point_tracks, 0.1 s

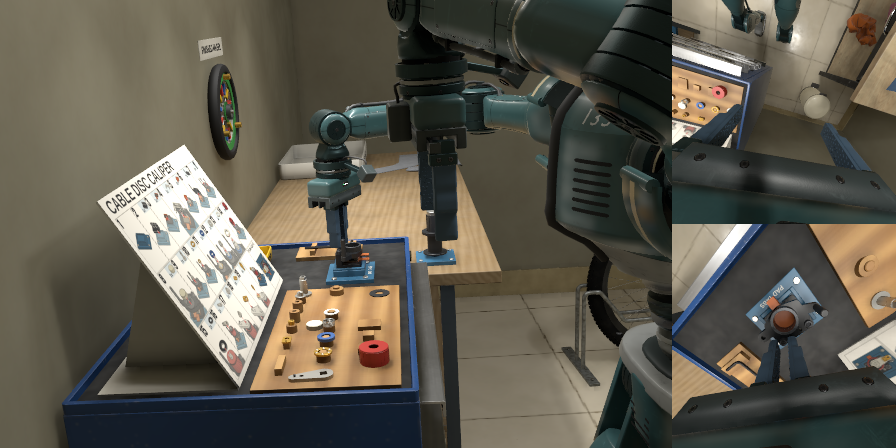R 5 29 1446, 8 96 26, -52 26 -81, 13. L 103 -12 795, 8 96 26, 1 26 -97, 110. Base. Camera 466, -8 -96 -26
0: (332.6, 175.1, 1.414)
1: (342.3, 236.1, 1.459)
2: (333.1, 241.1, 1.433)
10: (431.2, 92.4, 0.764)
11: (445.9, 228.1, 0.732)
12: (428.7, 196.6, 0.858)
base: (0.000, 0.000, 0.000)

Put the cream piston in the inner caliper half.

0: (332.0, 168.1, 1.411)
1: (343.2, 228.7, 1.460)
2: (331.1, 235.0, 1.425)
10: (431.0, 92.4, 0.764)
11: (445.7, 228.1, 0.732)
12: (428.5, 196.6, 0.858)
